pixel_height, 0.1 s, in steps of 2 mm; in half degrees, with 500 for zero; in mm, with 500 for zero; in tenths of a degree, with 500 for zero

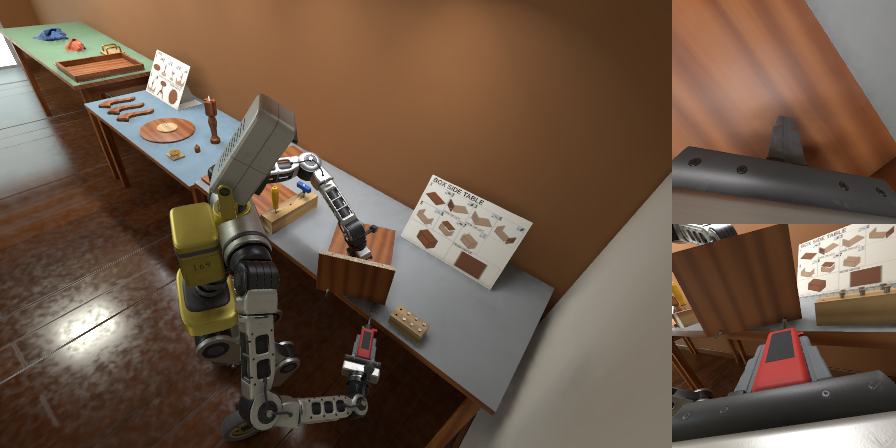R 196 1024 589, 22 1 97, 97 -2 -22, 42. L 201 1008 921, 28 95 16, 47 1 -88, 0. Base. Camera 1780, 6 66 75, 100 -9 0

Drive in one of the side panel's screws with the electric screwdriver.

R366338378501500502490 L360265376498501502500 B500500500
